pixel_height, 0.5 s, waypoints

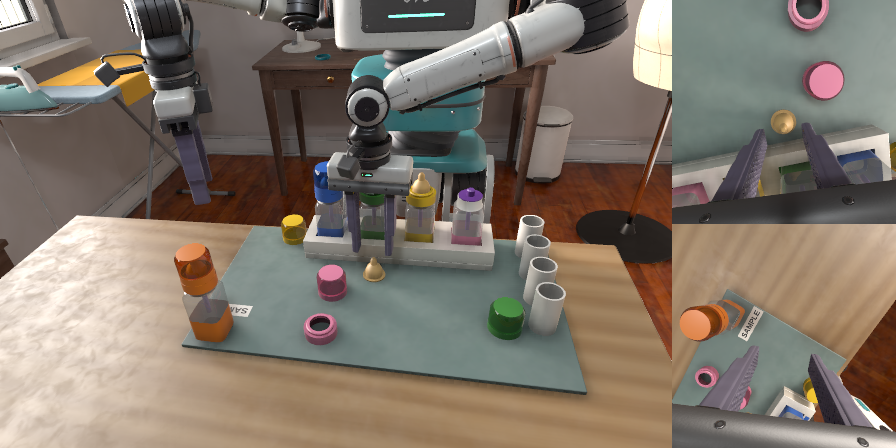R -245 346 655, 0 100 0, -19 0 98, 64. L 29 481 645, 0 100 0, -96 0 27, 46. Base. Camera 558, -4 56 83, 100 7 0

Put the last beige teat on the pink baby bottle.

R227191179500500500500 L373263033500500500500 B500500500
